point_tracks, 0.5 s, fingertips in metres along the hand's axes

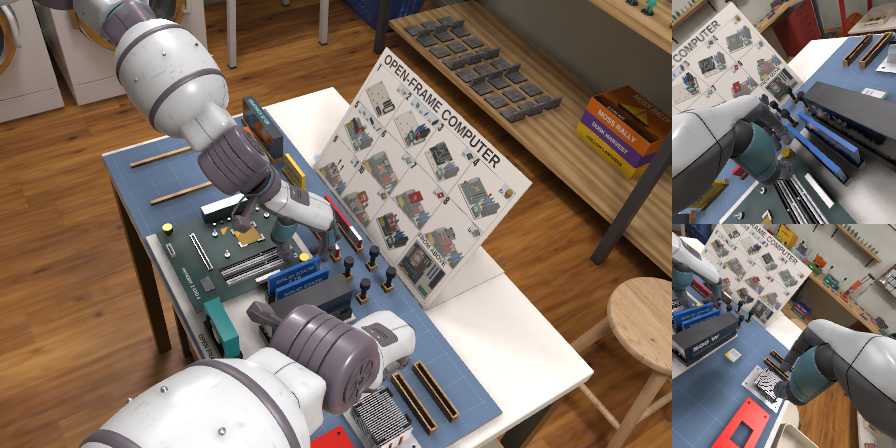R 41 208 816, -8 66 75, 73 -47 49, 10, tips 21 36 154, 24 79 154, 9 54 93. L -58 53 1111, -9 65 75, -98 9 -19, 29, tips 18 -31 153, 34 -80 155, 9 -80 154. Camera 926, 8 -66 -75
0: (376.8, 331.0, 0.726)
1: (357.4, 385.4, 0.809)
2: (373.2, 372.0, 0.823)
3 thumb: (0.021, 0.036, 0.154)
4 index: (0.024, 0.079, 0.154)
5 middle: (0.009, 0.054, 0.093)
10: (306.2, 208.0, 1.021)
11: (289.3, 253.7, 1.107)
12: (316.2, 251.1, 1.116)
13 thumb: (0.018, -0.031, 0.153)
14 index: (0.034, -0.080, 0.155)
15 middle: (0.009, -0.080, 0.154)

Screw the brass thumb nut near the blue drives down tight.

0: (376.7, 330.7, 0.726)
1: (357.5, 385.0, 0.809)
2: (373.0, 371.8, 0.823)
4 index: (0.023, 0.078, 0.155)
5 middle: (0.009, 0.054, 0.092)
10: (305.9, 207.6, 1.020)
11: (291.5, 256.5, 1.101)
12: (313.3, 248.1, 1.119)
13 thumb: (0.021, -0.035, 0.154)
14 index: (0.034, -0.081, 0.155)
